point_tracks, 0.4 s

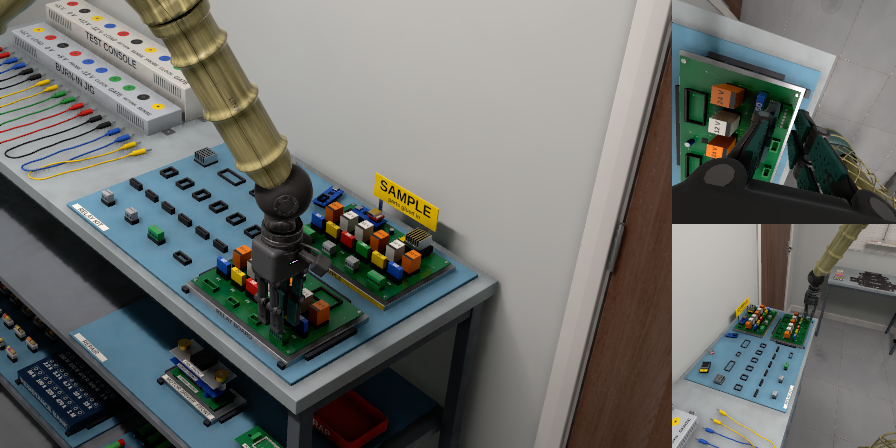R -91 143 1687, -6 83 55, -73 35 -59, 22. Base. Camera 1147, 6 -83 -56
0: (280.4, 251.2, 1.620)
1: (288.0, 307.2, 1.699)
2: (268.0, 317.7, 1.674)
base: (0.000, 0.000, 0.000)

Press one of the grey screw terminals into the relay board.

0: (252.7, 221.7, 1.655)
1: (264.5, 276.5, 1.738)
2: (238.4, 289.3, 1.705)
